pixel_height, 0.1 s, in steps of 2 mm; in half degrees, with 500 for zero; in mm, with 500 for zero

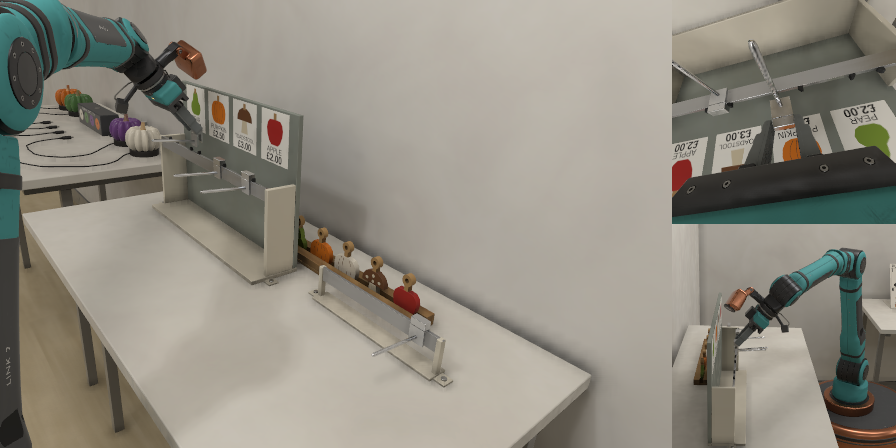R -315 244 1141, 49 77 42, -65 0 76, 29. Camera 1271, 3 38 93, 100 -7 0

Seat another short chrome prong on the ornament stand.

R188125512500500500472
